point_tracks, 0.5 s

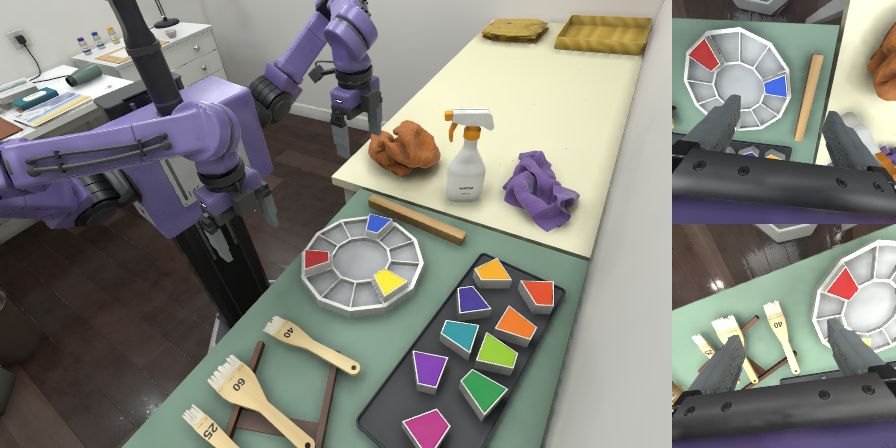R -156 20 650, 12 71 69, 68 -57 47, 94. L 51 -180 776, 12 71 69, 68 -57 47, 94. Base. Camera 1534, -12 -72 -69
0: (225.6, 181.0, 0.567)
1: (221.3, 253.7, 0.623)
2: (271.8, 216.5, 0.677)
10: (354.0, 83.5, 0.694)
11: (375.3, 126.7, 0.803)
12: (340.8, 151.2, 0.750)
base: (0.000, 0.000, 0.000)

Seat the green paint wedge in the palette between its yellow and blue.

0: (223.9, 179.1, 0.569)
1: (219.9, 252.0, 0.624)
2: (270.4, 215.0, 0.678)
10: (352.1, 82.2, 0.695)
11: (373.9, 125.6, 0.804)
12: (339.3, 150.0, 0.751)
base: (0.035, -0.001, -0.009)
